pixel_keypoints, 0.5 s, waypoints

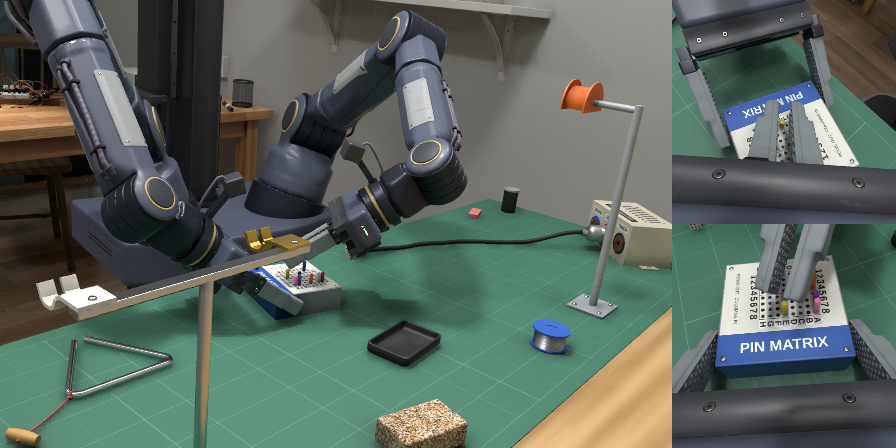R -86 86 938, 64 47 60, 51 32 -80, 105. L -59 44 932, -86 50 11, -7 -33 94, 9. Camera 410, 10 -94 -32

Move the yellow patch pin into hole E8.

R366520492414554495454609490 L547439487469491515470522458
